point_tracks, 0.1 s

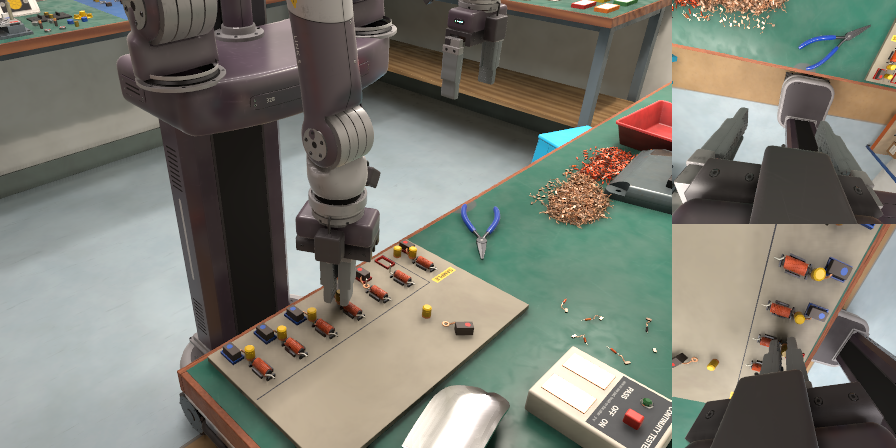R 3 89 765, 1 84 54, -96 -15 25, 11. L 223 -237 969, 0 84 54, -72 37 -58, 94. Base. Camera 526, -1 -84 -54
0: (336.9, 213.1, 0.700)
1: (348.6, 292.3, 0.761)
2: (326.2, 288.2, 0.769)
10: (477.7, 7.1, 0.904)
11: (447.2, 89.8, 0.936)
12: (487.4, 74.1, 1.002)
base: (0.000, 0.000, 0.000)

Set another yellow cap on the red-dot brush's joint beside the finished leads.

0: (336.7, 213.4, 0.700)
1: (346.9, 292.3, 0.762)
2: (327.5, 288.7, 0.768)
